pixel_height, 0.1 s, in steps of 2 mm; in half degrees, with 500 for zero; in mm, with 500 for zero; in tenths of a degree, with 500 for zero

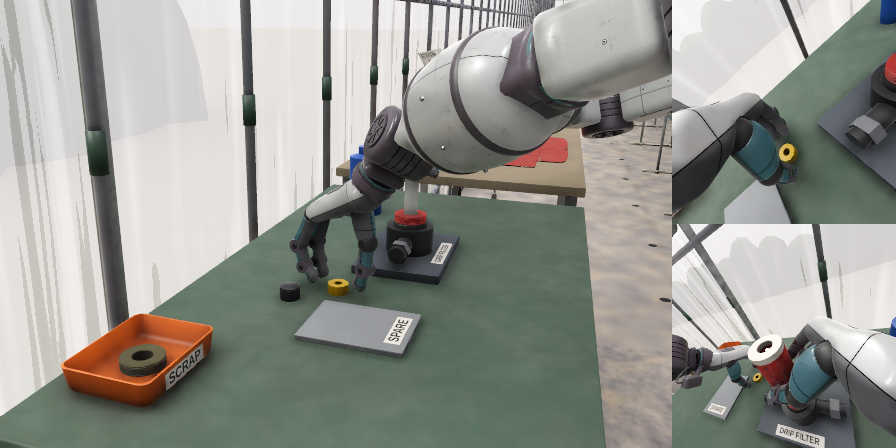R 138 244 1086, -24 62 -75, -95 0 31, 30, tips 22 24 153, 22 92 155, 8 56 79. L 6 379 923, 0 100 0, 83 0 -55, 57, tips 21 -19 153, 34 -95 155, 9 -98 154. Base. Camera 1171, 0 31 95, 100 -1 0

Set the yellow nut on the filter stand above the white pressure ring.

R412174456500500500485t504543486i507456485m500500500 L337278391500500499485t500491500i500506500m500511500 B500500500
